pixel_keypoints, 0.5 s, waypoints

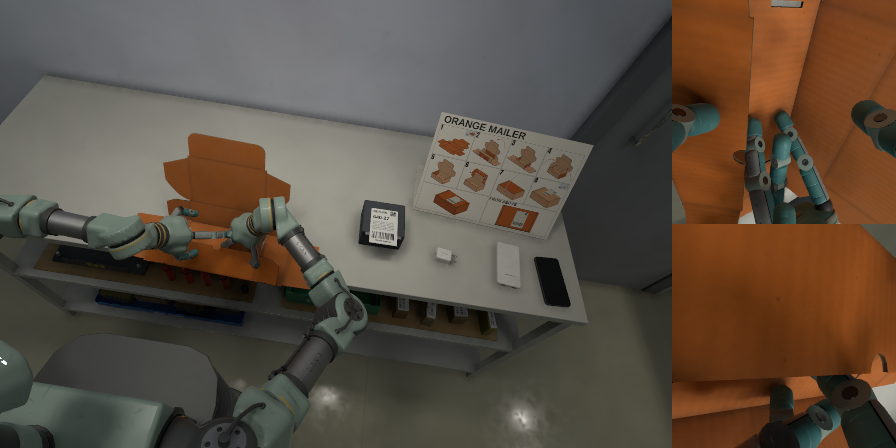R -286 47 1060, -60 29 74, -76 -49 -42, 36, tips 0 34 130, 16 13 155, -21 10 157. L -345 26 990, 32 0 95, -45 -88 15, 98, tips 0 58 147, 48 -29 146, -50 -29 147. Base. Camera 1754, 9 -54 -84

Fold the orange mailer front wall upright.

R415510512403535507391525514i502500499m520477489 L334516514358480512377544513t500500500i517506500m500500500 B500500500
